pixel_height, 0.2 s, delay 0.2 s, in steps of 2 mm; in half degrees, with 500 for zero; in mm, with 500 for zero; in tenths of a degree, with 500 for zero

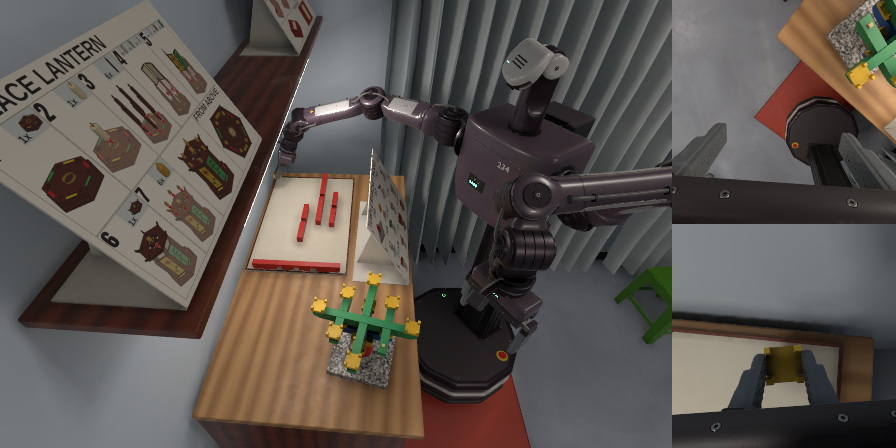R -278 921 1281, -42 90 -4, -9 0 100, 34. L 275 626 371, 0 100 -1, -49 1 87, 110. Base. Camera 1806, -2 69 72, 100 3 0

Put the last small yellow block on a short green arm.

R282180456500486500490 L488321590500500500500 B500500500
